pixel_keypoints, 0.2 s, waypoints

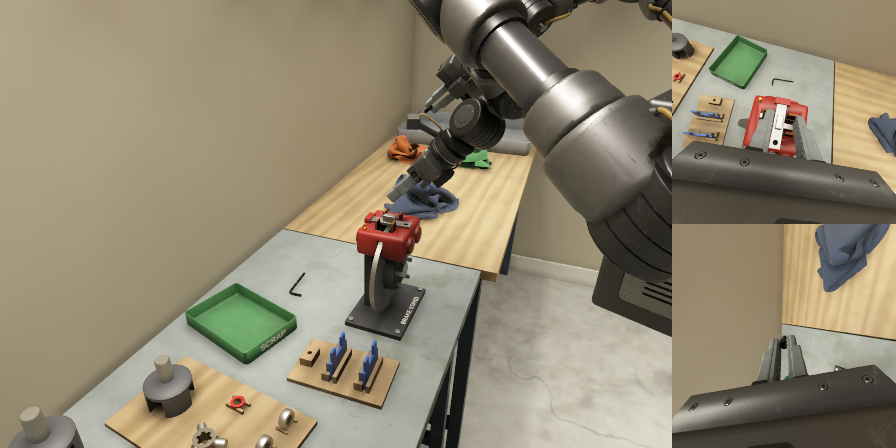R 235 -287 1143, -52 39 76, 77 60 22, 11. L 124 -66 960, -60 52 61, 43 -43 79, 28. Base. Camera 687, -3 -89 -46

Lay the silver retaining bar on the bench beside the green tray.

R632273503592313505598321503 L600402504562450504554463504 B500500500
